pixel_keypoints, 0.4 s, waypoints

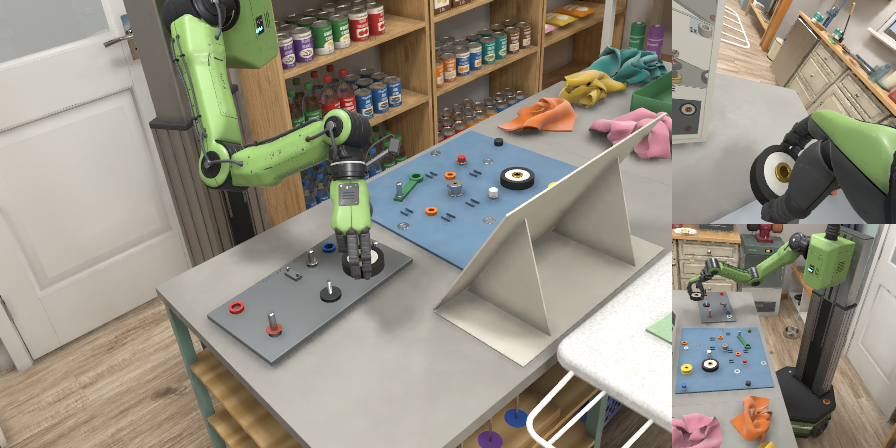R 46 58 1116, 11 83 54, -7 55 -83, 67, tips 15 6 125, 24 88 126, 6 88 125, -10 42 56. Base. Camera 760, -12 -83 -54

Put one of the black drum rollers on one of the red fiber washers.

R518461500525531495524568505t500524497i499488500m500488499r500501499 B500500438
